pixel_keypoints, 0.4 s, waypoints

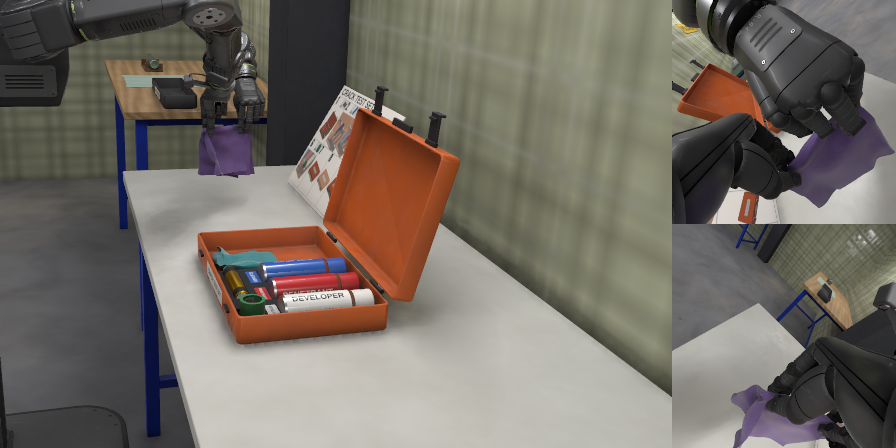R -292 -216 1850, -6 94 34, -35 -34 87, 0, tips 12 26 105, 20 36 104, 5 39 105, -9 36 47, -18 35 43. L -215 -221 1879, -4 95 30, -36 -30 89, 0, tips 13 -27 105, 20 -39 105, 5 -39 106, -9 -36 47, -18 -35 43. Base. Camera 607, 5 -95 -32

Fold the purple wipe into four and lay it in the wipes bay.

R373281500t503525490i496491495m498488493r500500500l500500500 L408280499t502474490i495511495m498512492r500500500l500500500 B529383501
